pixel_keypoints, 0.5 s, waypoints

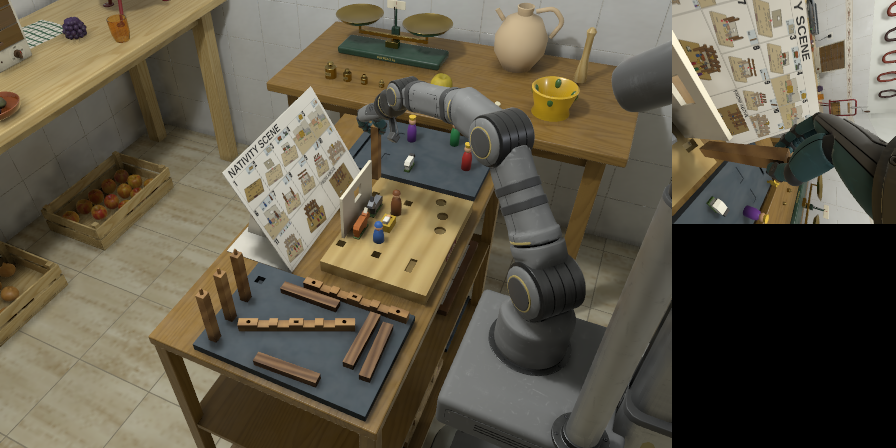R 97 -233 1460, 27 33 91, -89 -27 36, 18, tips 13 24 104, 17 54 105, 3 54 105. Base. Camera 1052, -5 -74 -67

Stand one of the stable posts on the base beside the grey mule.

R528350524542385525534382521t500502500i500498499m500499500 B500500500
